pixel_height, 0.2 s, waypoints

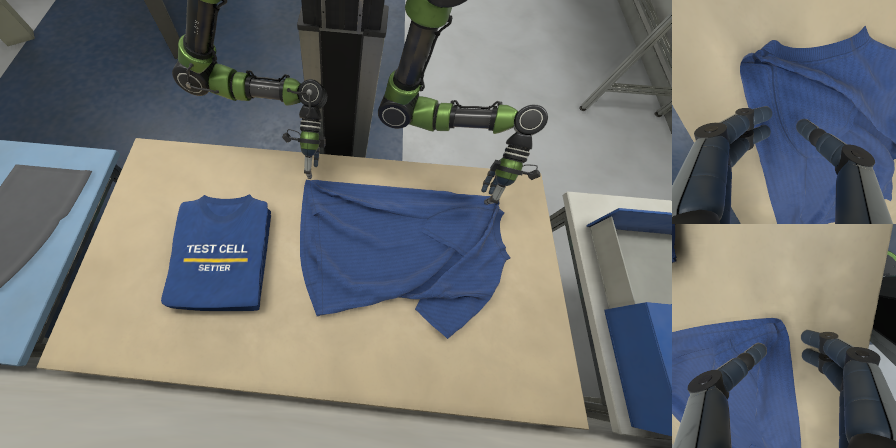R -77 881 577, -3 98 -21, 13 21 97, 38, tips 0 -28 145, 12 27 147, -12 27 147. L 472 840 458, -4 99 -16, -29 -16 -94, 27, tips 0 22 145, 12 -21 146, -12 -22 146. Base. Camera 942, 1 92 39, 100 -1 0

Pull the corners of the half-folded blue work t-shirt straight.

R310167070502499500501t500500500i500501500m500500500 L469203106503514499493t500496500i500505500m500504500 B500500500
